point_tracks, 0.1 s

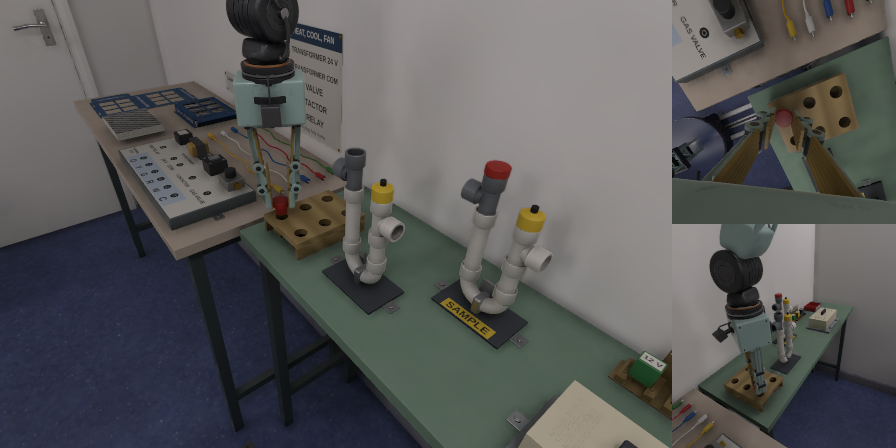R -116 -60 814, 0 81 58, 99 -7 10, 32. Camera 517, 1 -82 -58
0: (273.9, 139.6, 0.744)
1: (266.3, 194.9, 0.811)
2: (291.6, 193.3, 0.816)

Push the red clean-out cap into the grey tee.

0: (273.6, 114.5, 0.714)
1: (268.6, 173.8, 0.782)
2: (288.4, 173.0, 0.785)
